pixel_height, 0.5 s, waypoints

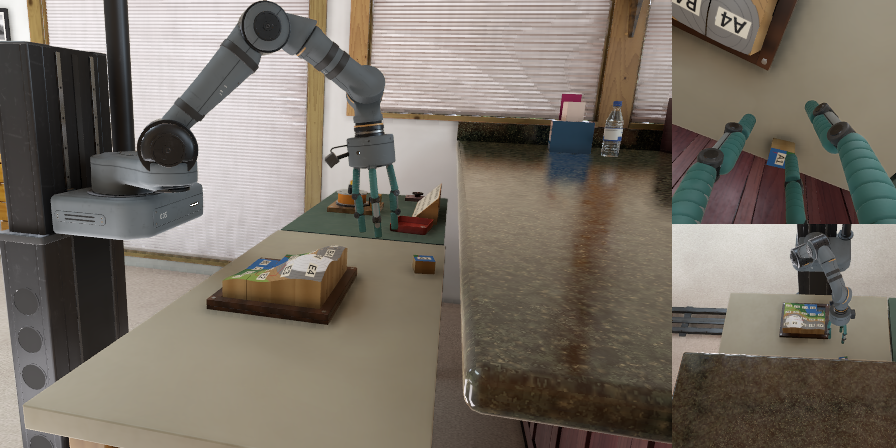R 103 259 1089, 15 99 -3, -81 14 57, 67. Base. Camera 361, 1 23 97, 100 -4 0

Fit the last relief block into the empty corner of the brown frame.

R416244060499434517500
